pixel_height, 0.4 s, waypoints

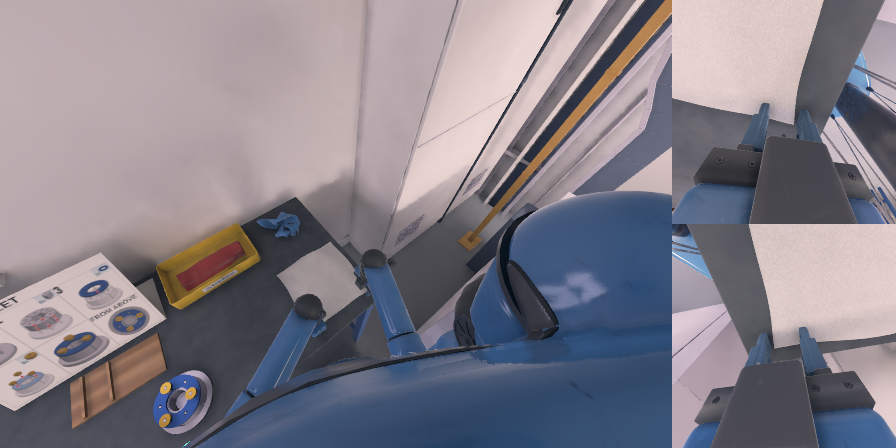R 109 876 339, -2 100 3, -61 -3 79, 42. L -77 876 201, -2 100 3, 60 3 -80, 41. Base. Camera 889, 0 81 58, 100 0 0

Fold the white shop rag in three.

R364286010500500500492 L312325010500500500492 B500500500
